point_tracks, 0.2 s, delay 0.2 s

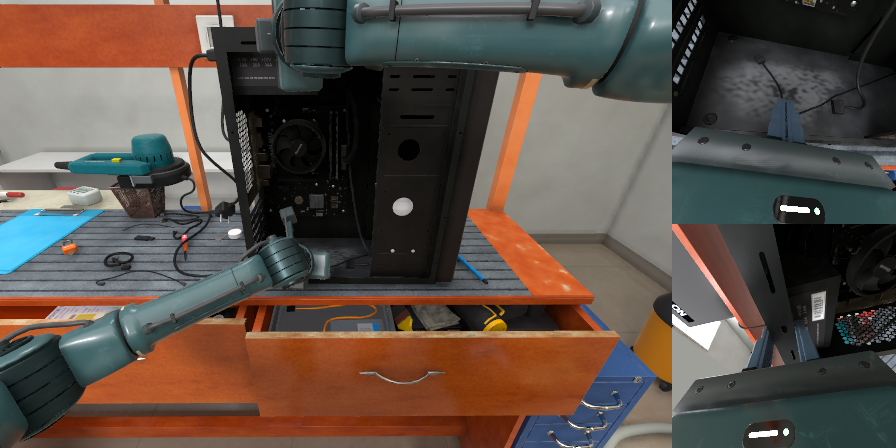R -72 -258 439, -29 -46 84, 0 88 48, 30. L -57 86 664, 9 14 99, 99 5 -10, 0. Base. Head 0 29. Camera 1361, 0 -88 -48
0: (300.2, 34.9, 0.338)
1: (282.0, 17.6, 0.427)
2: (284.8, 58.8, 0.451)
10: (295.5, 262.5, 0.546)
11: (312.6, 263.8, 0.663)
12: (303.1, 263.1, 0.665)
base: (0.000, 0.000, 0.000)
head: (0.001, 0.498)

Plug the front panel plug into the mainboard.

0: (300.6, 32.5, 0.335)
1: (283.1, 28.5, 0.431)
2: (284.2, 45.3, 0.441)
10: (300.5, 261.5, 0.543)
11: (329.0, 263.7, 0.658)
12: (295.0, 261.4, 0.665)
